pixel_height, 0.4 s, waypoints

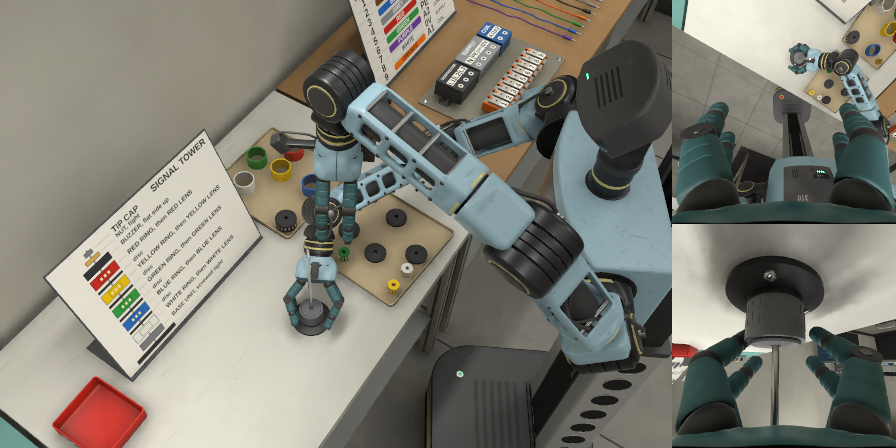R -46 1284 687, -9 65 -76, 99 0 -11, 52, tips 18 -34 131, 19 34 131, -19 34 131, -19 -33 131. L 5 817 638, 0 100 0, 8 0 100, 112, tips 19 66 131, 19 -66 131, -19 -66 131, -19 66 131. Base. Camera 1331, 0 81 59, 100 0 0

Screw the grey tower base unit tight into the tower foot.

R311300049499500500499t500500500i500500500m500500499r500500499 L339194516500500500500
